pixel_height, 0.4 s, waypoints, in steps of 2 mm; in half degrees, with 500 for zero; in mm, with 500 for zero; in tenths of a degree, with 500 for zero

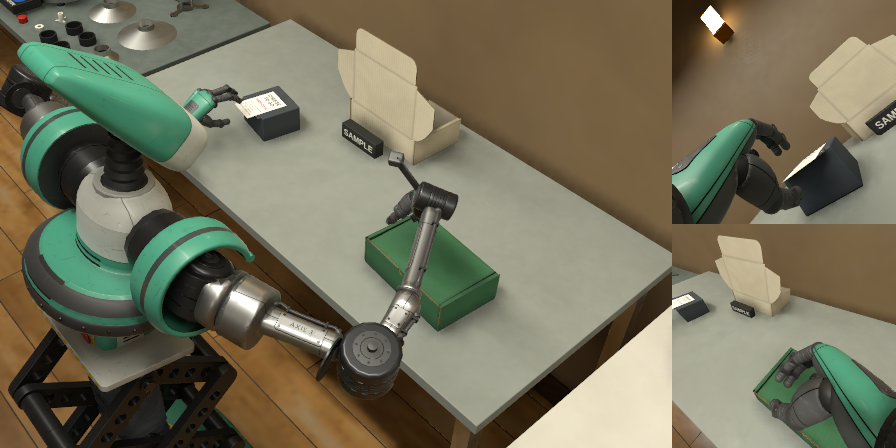R 131 1089 1207, -52 82 26, 58 11 81, 23, tips 15 28 124, 24 65 125, 6 66 125, -10 40 66, -21 39 60. L -259 1194 1720, 65 49 58, -43 87 -26, 51, tips 15 -14 124, 24 -80 126, 6 -80 125, -10 -40 66, -21 -39 59. Base. Camera 2066, 1 68 73, 100 -1 0

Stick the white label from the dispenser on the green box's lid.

R396214488500500500501t500500500i500500500m500500500r501500500l500500501 L241109430500499500486t500494500i500509500m500508500l500500500 B500500500
